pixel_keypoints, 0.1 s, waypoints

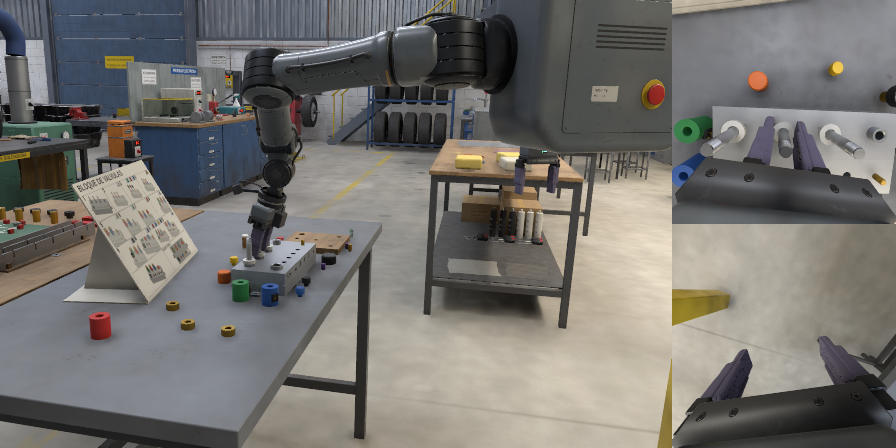R 559 -98 1668, -2 97 23, -96 5 -29, 94. L -196 62 1481, -29 90 32, 35 -21 91, 28. Base. Camera 485, 2 -97 -23

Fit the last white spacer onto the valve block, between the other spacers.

R701383500 L433470500427530507414541493 B500500500
